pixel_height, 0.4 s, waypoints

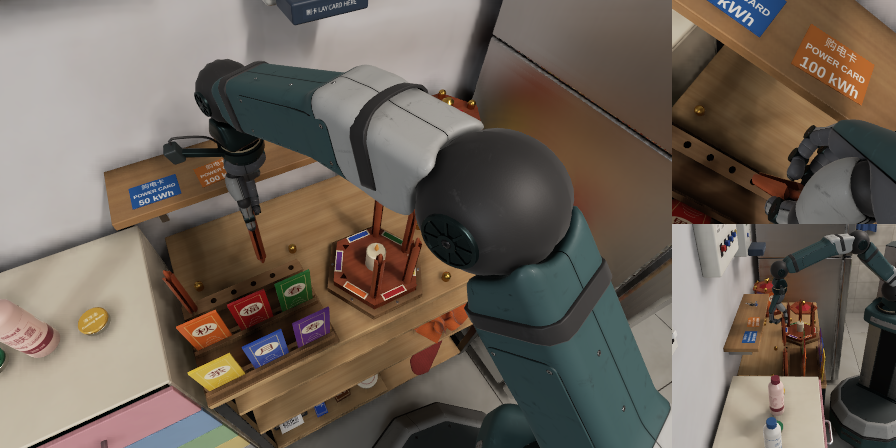R -150 513 385, 14 81 -57, -22 59 78, 6, tips 17 48 121, 23 70 97, 5 69 102. Base. Camera 730, -1 80 60, 100 1 0

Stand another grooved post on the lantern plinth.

R321210194502527502494t502512494i500497500m501500500 B500500500
